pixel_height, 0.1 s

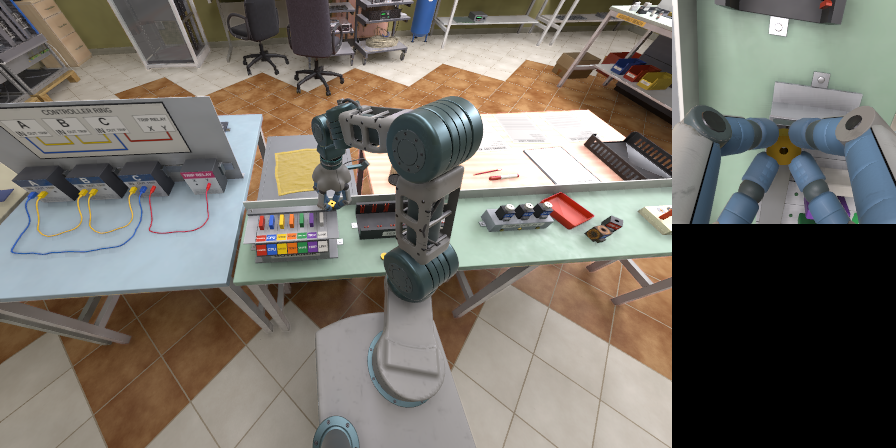R -12 575 509, 0 100 0, -54 0 -84, 19, tips 0 -19 157, 19 0 157, 0 19 157, -19 0 157. Base. Camera 738, 0 81 59, 100 0 0

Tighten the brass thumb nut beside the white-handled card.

R331201164500556500485t500517491i476500485m500473484r526500485 B500500500
